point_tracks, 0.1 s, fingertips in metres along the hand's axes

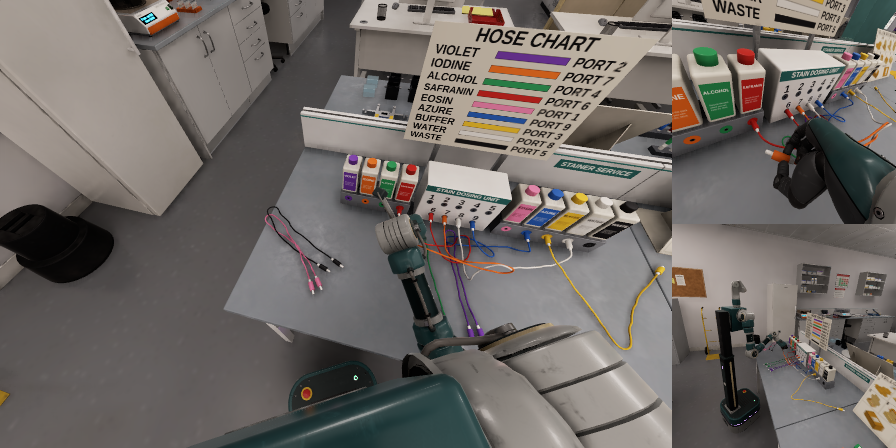R 182 20 714, -17 24 96, 91 -34 25, 0, tips 18 36 105, 18 58 107, 7 45 63, -10 43 55, -22 42 50. Base. Head -15 56. Camera 1514, 0 -56 -83
0: (416.3, 219.2, 0.599)
1: (393.6, 230.9, 0.711)
2: (399.4, 228.5, 0.716)
3 thumb: (0.018, 0.036, 0.105)
4 index: (0.018, 0.058, 0.107)
5 middle: (0.007, 0.045, 0.063)
6 ring: (-0.010, 0.043, 0.055)
7 little: (-0.022, 0.042, 0.050)
base: (0.000, 0.000, 0.000)
head: (-0.262, 0.978)

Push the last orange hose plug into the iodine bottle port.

0: (394.5, 215.5, 0.620)
1: (379.0, 223.9, 0.737)
2: (385.4, 223.1, 0.739)
3 thumb: (0.020, 0.051, 0.097)
4 index: (0.021, 0.045, 0.099)
5 middle: (0.007, 0.044, 0.063)
6 ring: (-0.010, 0.042, 0.056)
7 little: (-0.022, 0.041, 0.051)
